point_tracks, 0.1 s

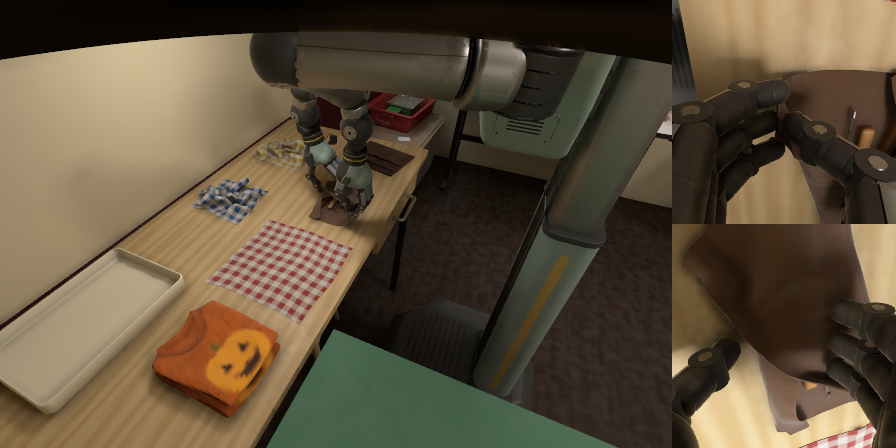R -17 -110 1121, 29 82 50, 85 3 -53, 59, tips 0 -39 145, 23 38 146, 0 38 146, -23 37 146. L 43 -42 999, -2 76 64, -89 -31 34, 1, tips 0 8 142, 23 -6 144, 0 -10 146, -23 -5 144. Base. Camera 1446, 1 -77 -64
0: (316.8, 149.8, 1.062)
1: (318.5, 186.7, 1.143)
2: (340.6, 186.0, 1.100)
3: (0.000, -0.039, 0.145)
4: (0.023, 0.038, 0.146)
5: (0.000, 0.038, 0.146)
6: (-0.023, 0.037, 0.146)
10: (353.4, 168.7, 0.921)
11: (347.6, 206.1, 1.002)
12: (354.6, 208.3, 0.995)
13: (0.000, 0.008, 0.142)
14: (0.023, -0.006, 0.144)
15: (0.000, -0.010, 0.146)
16: (-0.023, -0.005, 0.144)
base: (0.000, 0.000, 0.000)

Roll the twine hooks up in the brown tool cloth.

0: (319.7, 149.9, 1.061)
1: (321.2, 186.9, 1.142)
2: (343.5, 186.2, 1.099)
6: (-0.023, 0.038, 0.146)
10: (353.3, 168.7, 0.921)
11: (347.7, 206.1, 1.002)
12: (354.5, 208.3, 0.995)
13: (0.000, 0.003, 0.140)
15: (0.000, -0.005, 0.144)
